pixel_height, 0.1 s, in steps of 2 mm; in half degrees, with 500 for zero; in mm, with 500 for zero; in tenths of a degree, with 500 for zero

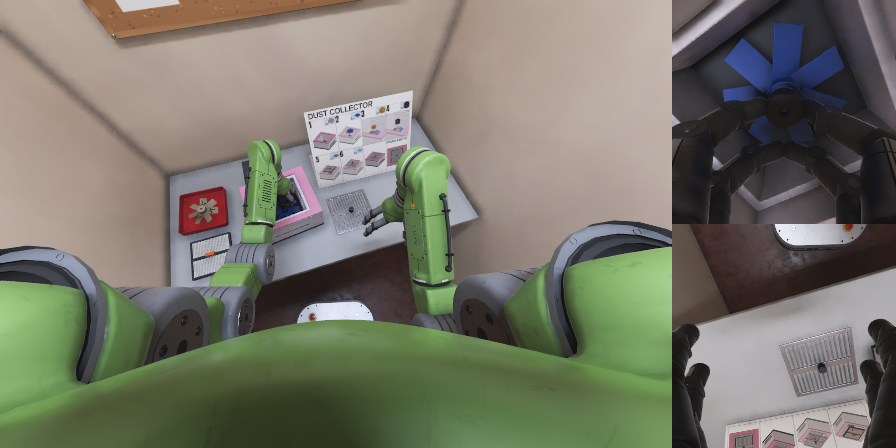R 160 591 262, 0 100 0, -100 0 -5, 126, tips 18 -74 147, 18 74 147, -18 74 147, -18 -74 147. L -203 750 440, 0 100 0, -99 0 15, 21, tips 18 19 146, 18 -19 146, -18 -5 142, -18 6 141. Base. Camera 1623, 0 91 41, 100 0 0

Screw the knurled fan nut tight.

R391225516500500500500 L284200437500560500485t500481492i500527488m500511495r500488494
